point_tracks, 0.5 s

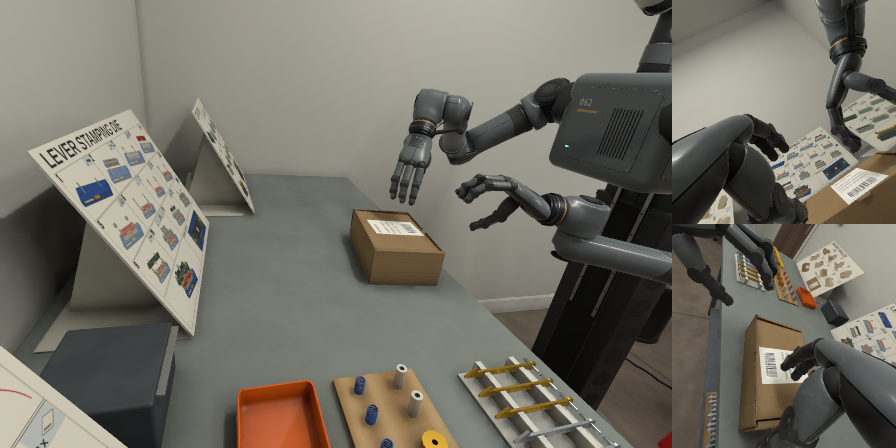R 187 -79 849, -10 89 44, -41 37 -84, 84, tips 16 -3 124, 28 98 125, 6 96 125, -17 96 121. L 276 -31 707, -89 40 20, 45 81 37, 64, tips 17 -7 124, 27 -87 125, 6 -87 124, -16 -85 122. Base. Camera 369, 11 -92 -38
0: (421.6, 142.1, 0.796)
1: (415.8, 184.9, 0.892)
2: (406.4, 197.2, 0.805)
3: (0.016, -0.003, 0.124)
4: (0.028, 0.098, 0.125)
5: (0.006, 0.096, 0.125)
6: (-0.017, 0.096, 0.121)
10: (528.7, 182.9, 0.683)
11: (475.9, 224.5, 0.722)
12: (463.4, 190.5, 0.691)
13: (0.017, -0.007, 0.124)
14: (0.027, -0.087, 0.125)
15: (0.006, -0.087, 0.124)
16: (-0.016, -0.085, 0.122)
base: (0.000, 0.000, 0.000)

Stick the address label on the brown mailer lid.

0: (405.5, 119.9, 0.851)
1: (408.5, 165.6, 0.932)
2: (384.3, 169.5, 0.864)
3: (0.017, -0.003, 0.124)
4: (0.028, 0.097, 0.125)
5: (0.006, 0.097, 0.125)
10: (545.8, 179.3, 0.670)
11: (492.4, 225.7, 0.713)
12: (477.6, 183.0, 0.675)
13: (0.017, 0.003, 0.124)
14: (0.028, -0.096, 0.125)
15: (0.006, -0.096, 0.124)
16: (-0.017, -0.097, 0.121)
